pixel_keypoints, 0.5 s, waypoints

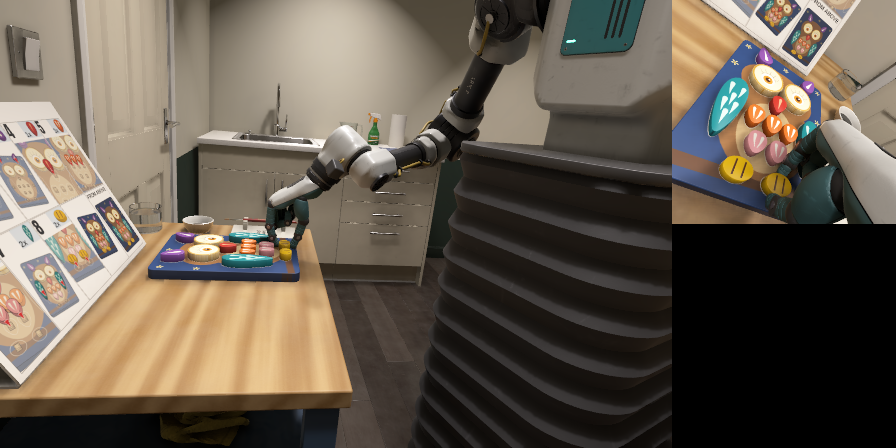R -103 35 806, -10 95 28, -99 -10 -2, 9, tips 15 30 125, 16 64 125, 7 45 63, -10 42 56, -22 42 51. Base. Camera 305, 9 -95 -28

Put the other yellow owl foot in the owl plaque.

R452437500457525500439522500t500495500i500505500m500500500r500499500l500500500 B500499500
